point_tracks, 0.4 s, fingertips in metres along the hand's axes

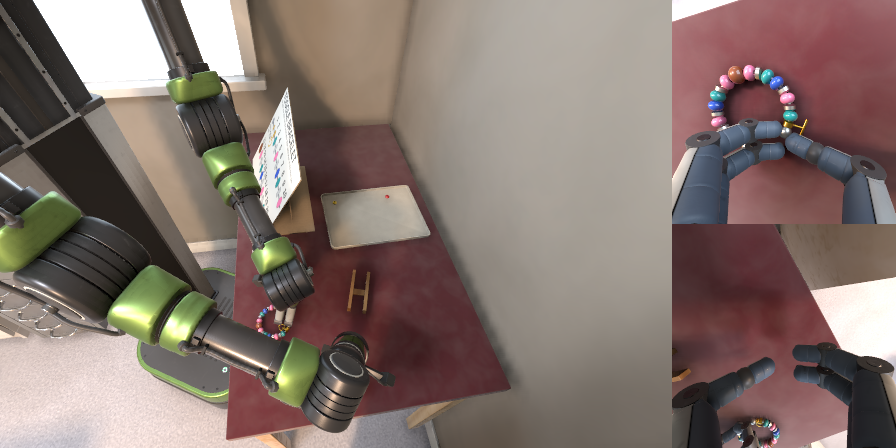R 17 308 628, -2 63 77, -33 73 -60, 17, tips 0 -17 130, 12 17 131, -12 16 131. L -120 214 767, -20 69 70, 13 -69 71, 1, tips 0 10 129, 12 -11 131, -12 -6 129. Base. Camera 732, 2 -64 -77
0: (346.4, 358.1, 0.535)
1: (346.1, 366.4, 0.639)
2: (340.4, 385.1, 0.617)
3 thumb: (0.000, -0.017, 0.130)
4 index: (0.012, 0.017, 0.131)
5 middle: (-0.012, 0.016, 0.131)
10: (291.2, 282.8, 0.683)
11: (287.4, 305.8, 0.774)
12: (285.3, 313.5, 0.759)
13 thumb: (0.000, 0.010, 0.129)
14 index: (0.012, -0.011, 0.131)
15 middle: (-0.012, -0.006, 0.129)
base: (0.000, 0.000, 0.000)

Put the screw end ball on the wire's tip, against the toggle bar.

0: (346.4, 358.0, 0.535)
1: (346.1, 366.5, 0.639)
2: (340.4, 385.0, 0.617)
4 index: (0.012, 0.016, 0.131)
10: (298.9, 275.4, 0.702)
11: (286.5, 306.6, 0.772)
12: (284.5, 312.7, 0.755)
13 thumb: (0.000, 0.009, 0.129)
14 index: (0.012, -0.008, 0.129)
15 middle: (-0.012, -0.006, 0.130)
